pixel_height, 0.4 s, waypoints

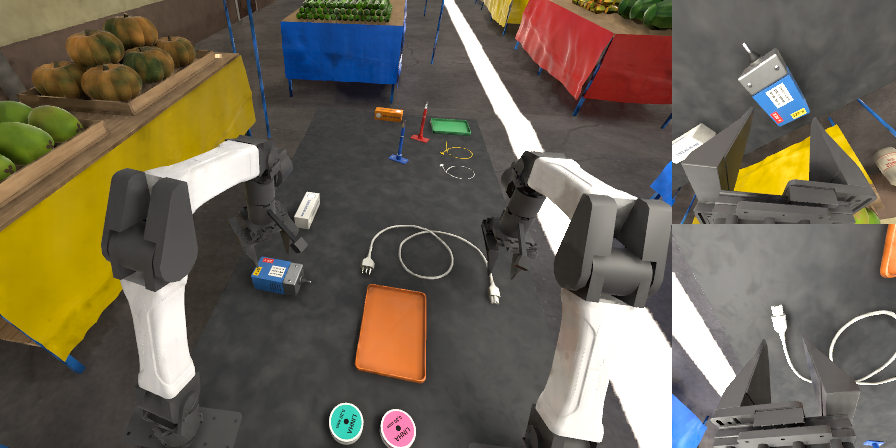R 374 570 453, -4 100 -7, -98 -2 19, 46. L -144 546 481, -10 99 3, -82 -7 -56, 75. Camera 651, 0 68 73, 100 0 0

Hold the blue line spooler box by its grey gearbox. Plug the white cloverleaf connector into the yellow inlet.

R500275064495500500500 L288261093508453506500
